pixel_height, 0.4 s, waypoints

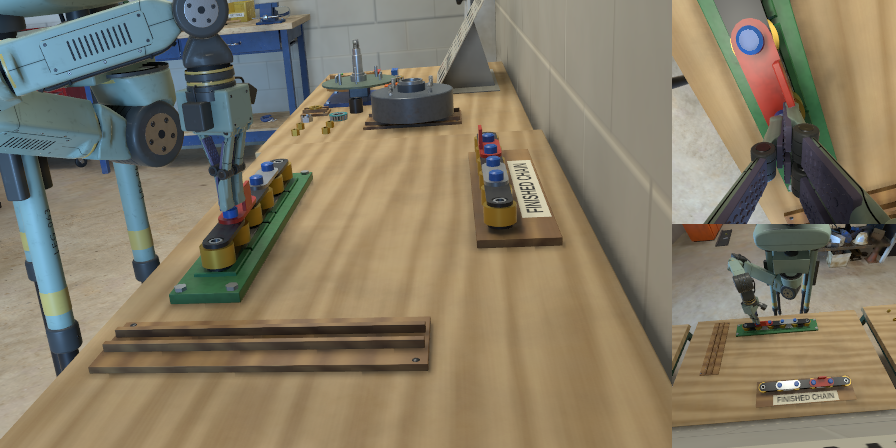R -175 289 970, 0 100 0, 88 0 -48, 0. Base. Camera 380, -3 33 94, 100 9 0

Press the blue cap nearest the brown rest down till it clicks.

R227193093500500500501
